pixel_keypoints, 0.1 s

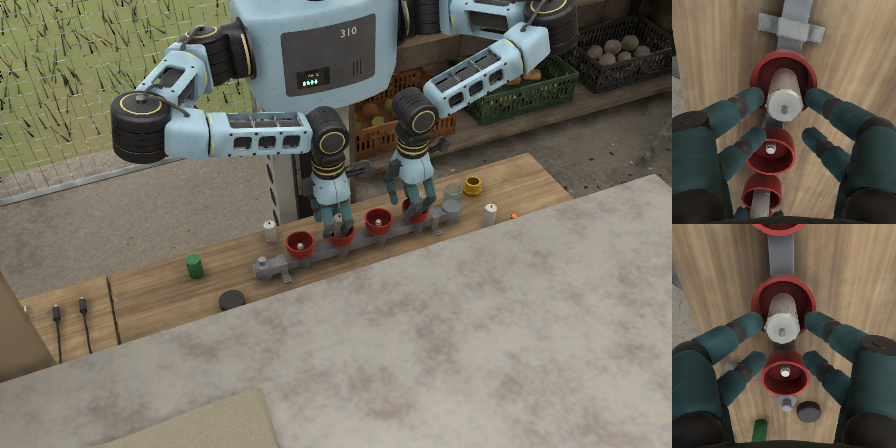R -10 -4 1260, 3 71 71, 34 66 -67, 31, tips 18 -23 131, 19 23 131, -19 24 131, -19 -24 131. L 148 -44 1303, 3 71 70, 53 59 -62, 30, tips 19 23 131, 19 -23 131, -19 -23 131, -19 24 131. Base. Camera 1783, -3 -71 -70

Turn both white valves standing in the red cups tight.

R496431496488493490510508501t500500500i500500500m500500500r500499500 L580401495590474501563465489t500500500i500500500m500500500r500500500 B500500500
